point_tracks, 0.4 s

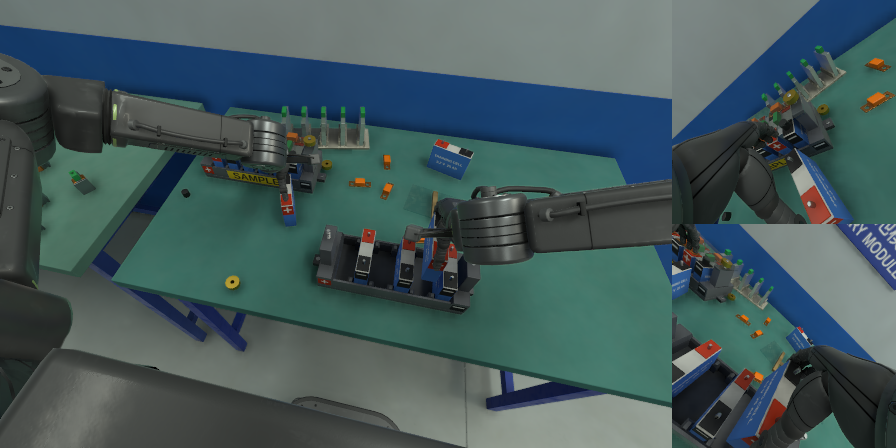R 177 24 526, 0 56 83, 22 -81 55, 81, tips 13 -14 102, 18 95 101, 3 94 104, -10 90 102, -24 87 86. L -115 -103 681, 0 57 82, 14 81 -56, 81, tips 13 22 96, 18 -101 97, 4 -102 98, -10 -102 95, -24 -98 78. Base. Head 12 55. Camera 1468, 0 -57 -82
0: (461.5, 191.8, 0.427)
1: (436.6, 262.5, 0.498)
2: (438.4, 213.9, 0.554)
3: (0.013, -0.014, 0.102)
4: (0.018, 0.095, 0.101)
5: (0.003, 0.094, 0.104)
6: (-0.010, 0.090, 0.102)
7: (-0.024, 0.087, 0.086)
10: (275.0, 133.2, 0.583)
11: (284.6, 193.9, 0.653)
12: (282.6, 161.1, 0.710)
13: (0.013, 0.022, 0.096)
14: (0.018, -0.101, 0.097)
15: (0.004, -0.102, 0.098)
16: (-0.010, -0.102, 0.095)
17: (-0.024, -0.098, 0.078)
base: (0.000, 0.000, 0.000)
head: (0.210, 0.959)

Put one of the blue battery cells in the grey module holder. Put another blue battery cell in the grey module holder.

0: (452.2, 211.0, 0.459)
1: (430.3, 275.3, 0.529)
2: (432.4, 228.3, 0.586)
3: (0.011, 0.010, 0.106)
4: (0.017, 0.070, 0.107)
5: (0.004, 0.079, 0.105)
10: (275.1, 133.1, 0.583)
11: (284.6, 193.8, 0.653)
12: (282.7, 160.9, 0.710)
15: (0.004, -0.103, 0.098)
17: (-0.024, -0.099, 0.078)
head: (0.213, 0.959)
